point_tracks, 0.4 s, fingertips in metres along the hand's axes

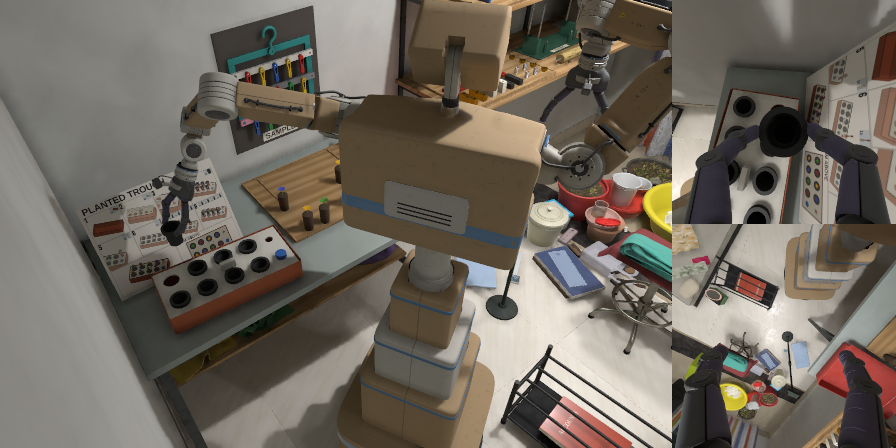R 603 -258 1242, 5 75 66, -90 -26 36, 126, tips 0 -74 146, 0 74 147. L -464 5 1385, -34 89 29, -68 -45 58, 51, tips 0 33 146, 0 -34 146. Base. Camera 1127, -5 -75 -66
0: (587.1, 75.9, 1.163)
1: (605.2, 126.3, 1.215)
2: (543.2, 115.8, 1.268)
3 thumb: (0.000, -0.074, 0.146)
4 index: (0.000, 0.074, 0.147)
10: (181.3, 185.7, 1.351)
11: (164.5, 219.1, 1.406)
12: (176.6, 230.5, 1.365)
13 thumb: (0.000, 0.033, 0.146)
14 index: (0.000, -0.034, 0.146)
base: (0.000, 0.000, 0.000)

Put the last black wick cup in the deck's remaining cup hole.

0: (587.0, 75.9, 1.162)
1: (605.0, 126.3, 1.215)
2: (543.0, 115.8, 1.268)
10: (169.0, 211.1, 1.353)
11: (154.6, 247.6, 1.394)
12: (167.3, 255.1, 1.368)
13 thumb: (0.000, 0.020, 0.143)
14 index: (0.000, -0.014, 0.142)
